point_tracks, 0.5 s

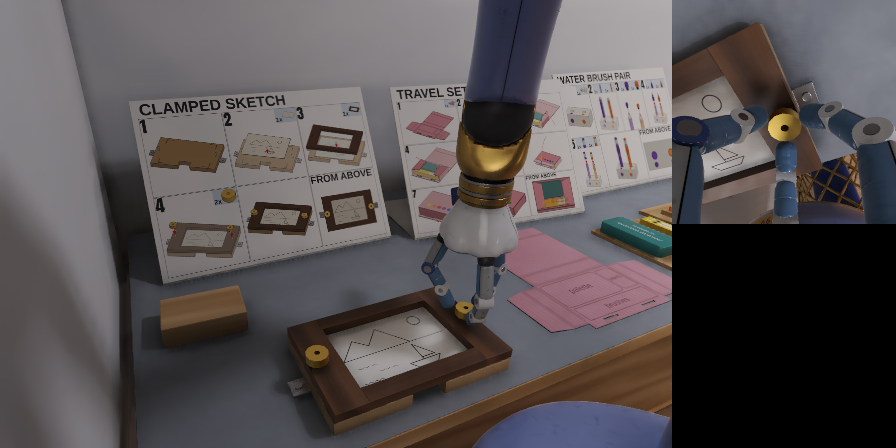R 171 105 576, 0 90 44, 88 21 -43, 29, tips 0 -23 146, 20 11 147, -18 13 147. Base. Camera 396, 1 -90 -43
0: (478.6, 220.3, 0.523)
1: (447.0, 297.2, 0.586)
2: (484.4, 308.1, 0.565)
3: (0.000, -0.023, 0.146)
4: (0.020, 0.011, 0.147)
5: (-0.018, 0.013, 0.147)
base: (0.000, 0.000, 0.000)

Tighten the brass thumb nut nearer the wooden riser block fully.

0: (450.4, 207.4, 0.496)
1: (414.9, 296.1, 0.547)
2: (463.1, 293.9, 0.551)
3: (0.000, -0.028, 0.146)
4: (0.025, 0.015, 0.147)
5: (-0.025, 0.015, 0.147)
